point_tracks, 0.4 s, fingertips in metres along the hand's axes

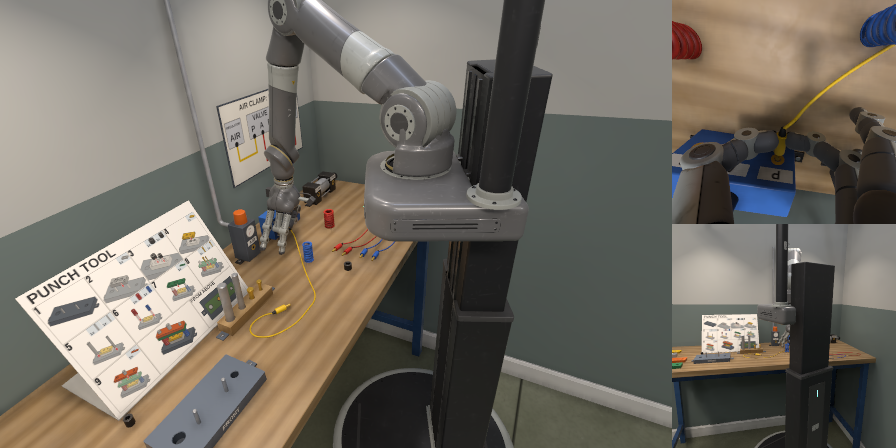R -164 22 1302, -1 82 57, -38 52 -77, 6, tips 0 -19 156, 30 94 176, 0 11 158, -30 108 170. Base. Camera 693, -6 -87 -50
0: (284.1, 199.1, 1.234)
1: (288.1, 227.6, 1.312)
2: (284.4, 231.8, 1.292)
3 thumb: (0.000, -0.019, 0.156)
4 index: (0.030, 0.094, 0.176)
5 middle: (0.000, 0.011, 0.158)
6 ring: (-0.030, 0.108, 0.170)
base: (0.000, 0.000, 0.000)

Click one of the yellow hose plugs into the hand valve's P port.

0: (282.6, 198.7, 1.236)
1: (286.2, 227.6, 1.312)
2: (283.4, 230.7, 1.297)
3 thumb: (0.000, 0.000, 0.145)
5 middle: (0.000, -0.018, 0.137)
6 ring: (-0.030, 0.109, 0.170)
